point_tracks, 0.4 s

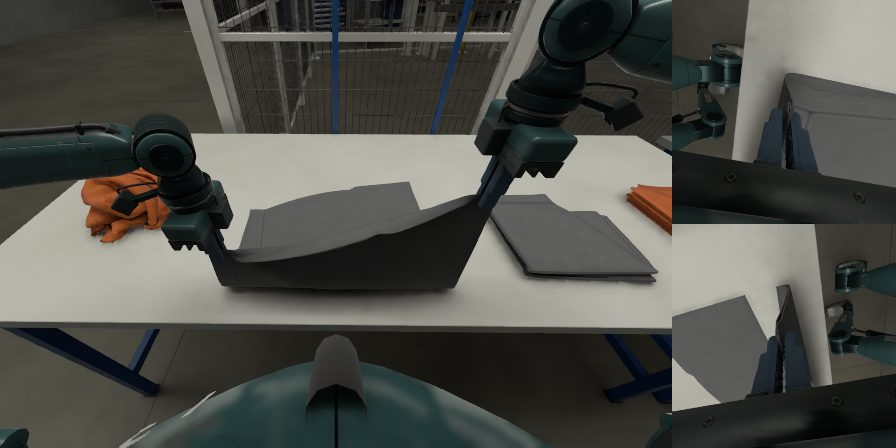R 224 -40 386, -1 70 71, -1 71 -70, 5. L -210 52 465, 0 71 70, 1 -70 71, 6. Base. Head 0 45. Camera 1290, 0 -71 -70
0: (529.7, 115.5, 0.300)
1: (482.5, 190.7, 0.395)
2: (489.3, 201.5, 0.377)
10: (191.8, 200.3, 0.381)
11: (219.9, 246.6, 0.475)
12: (215.1, 257.9, 0.456)
base: (0.000, 0.000, 0.000)
head: (0.001, 0.784)

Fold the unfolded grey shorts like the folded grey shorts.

0: (528.8, 115.3, 0.302)
1: (482.8, 191.4, 0.394)
2: (488.1, 200.0, 0.380)
10: (192.3, 199.9, 0.383)
11: (219.8, 246.8, 0.475)
12: (215.5, 257.1, 0.458)
base: (0.099, 0.000, 0.000)
